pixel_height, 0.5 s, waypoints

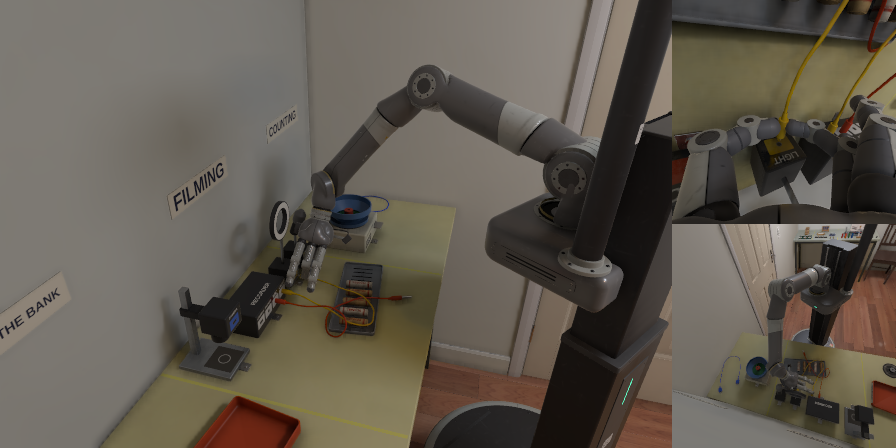R -96 810 1131, -23 87 -43, -9 -46 -88, 5, tips 0 -17 157, 30 94 176, 0 12 159, -30 95 176. Base. Camera 834, -1 49 87, 100 1 0

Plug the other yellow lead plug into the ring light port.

R304276025502500500495t500507496i500500500m500488493r500500500
